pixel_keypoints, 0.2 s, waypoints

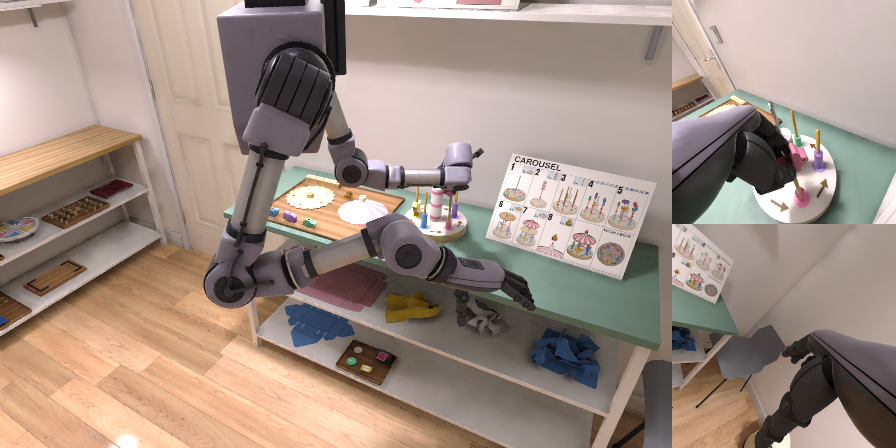R 286 157 834, 39 84 37, 92 -39 -9, 96, tips 15 -12 123, 26 105 124, 5 106 125, -16 106 122, -40 102 103. L 382 -117 1503, 36 67 65, 50 45 -74, 11, tips 15 -33 124, 21 -58 126, 5 -59 125, -12 -42 56, -28 -40 51. Base. Camera 885, -4 -85 -52

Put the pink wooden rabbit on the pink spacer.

R635546500t500500500i500500500m500500500r500500500 L605418510614460512610456507t502480493i499512496m500509496r500501500l500500500 B500500500
